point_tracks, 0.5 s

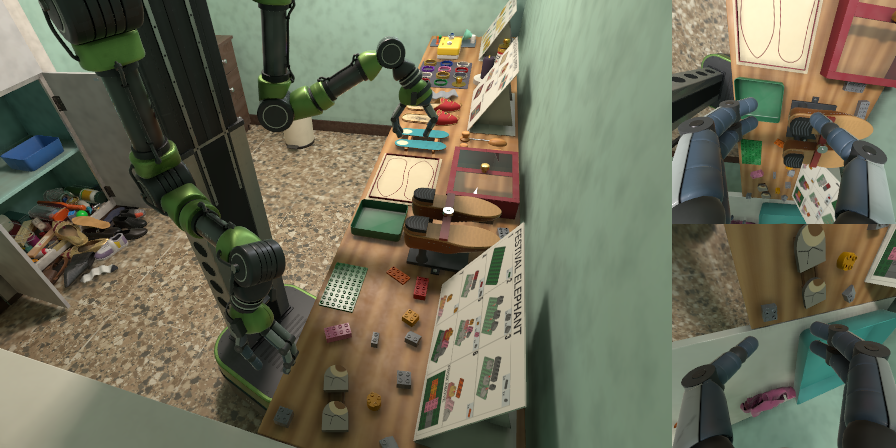R -127 277 789, 32 89 32, 89 -16 -43, 57, tips 0 -38 145, 12 36 147, -12 36 147. L 225 -270 1156, 7 75 66, 96 13 -25, 58, tips 0 38 145, 12 -37 147, -12 -37 147. Base. Camera 869, -8 -75 -66
0: (247.7, 312.9, 0.750)
1: (255.8, 362.2, 0.806)
2: (287.4, 361.7, 0.773)
3: (0.000, -0.038, 0.145)
4: (0.012, 0.036, 0.147)
5: (-0.012, 0.036, 0.147)
10: (414.6, 91.0, 1.076)
11: (425.4, 131.7, 1.146)
12: (398.7, 129.7, 1.166)
13: (0.000, 0.038, 0.145)
14: (0.012, -0.037, 0.147)
15: (-0.012, -0.037, 0.147)
base: (0.000, 0.000, 0.000)

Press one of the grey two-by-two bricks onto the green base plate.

0: (247.3, 313.1, 0.750)
1: (255.6, 362.4, 0.806)
2: (287.2, 361.8, 0.773)
3: (0.000, -0.037, 0.146)
4: (0.012, 0.037, 0.147)
5: (-0.012, 0.037, 0.147)
10: (414.2, 91.0, 1.076)
11: (425.3, 131.6, 1.146)
12: (398.5, 129.7, 1.165)
13: (0.000, 0.038, 0.146)
base: (0.063, 0.050, -0.104)
